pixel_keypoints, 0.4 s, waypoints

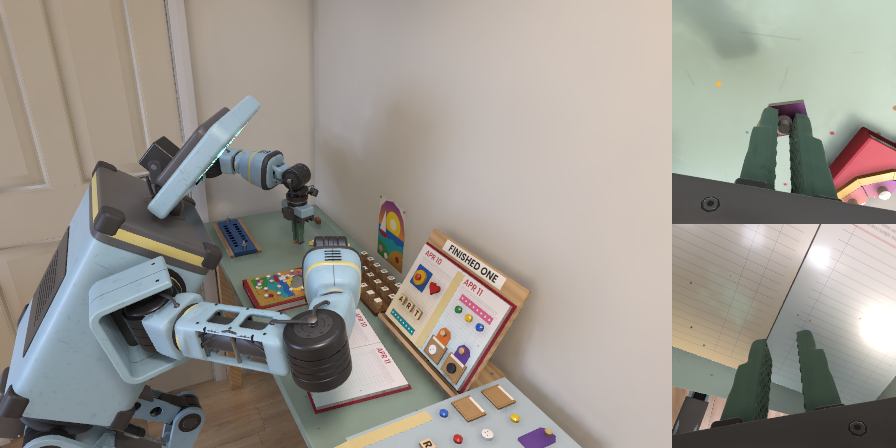R -13 247 1092, -1 90 43, 83 24 -50, 21. L -122 44 1535, -1 90 43, 65 33 -68, 11. Base. Camera 769, 1 -91 -42

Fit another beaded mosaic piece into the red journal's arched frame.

R494592500 L467486439470540445464538435 B499500500
